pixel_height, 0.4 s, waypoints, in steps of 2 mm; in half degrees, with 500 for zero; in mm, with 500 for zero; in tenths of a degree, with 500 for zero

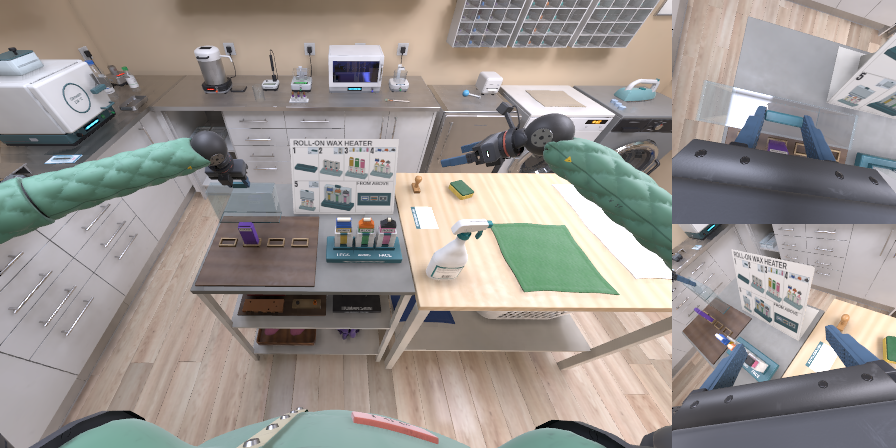R 346 410 633, -58 60 55, 72 6 69, 110. L -332 551 680, 0 91 42, 100 0 0, 50. Base. Camera 1673, 0 74 67, 100 0 0

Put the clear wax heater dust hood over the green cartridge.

R456155631500500500500 L261163611500502501489
